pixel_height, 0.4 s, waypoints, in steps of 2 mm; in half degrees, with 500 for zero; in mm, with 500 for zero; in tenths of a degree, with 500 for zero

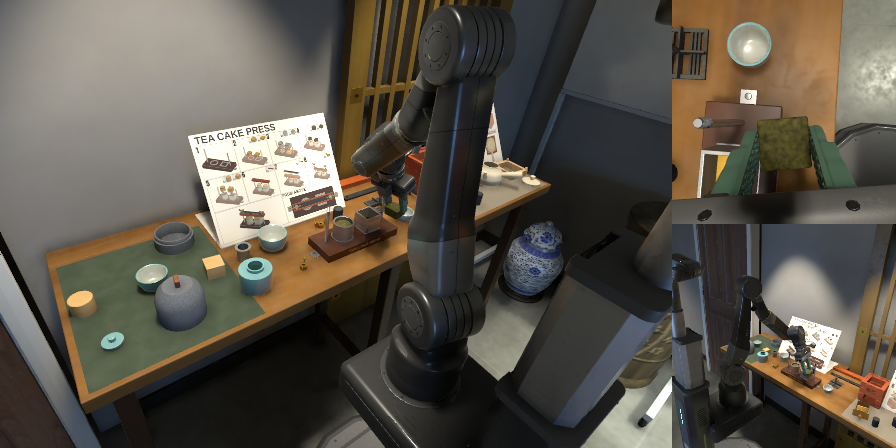R 205 551 916, 28 92 29, 72 0 -70, 41. Base. Camera 1472, 4 56 83, 100 -7 0

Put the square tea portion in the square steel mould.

R382204465499517500490 B500500500
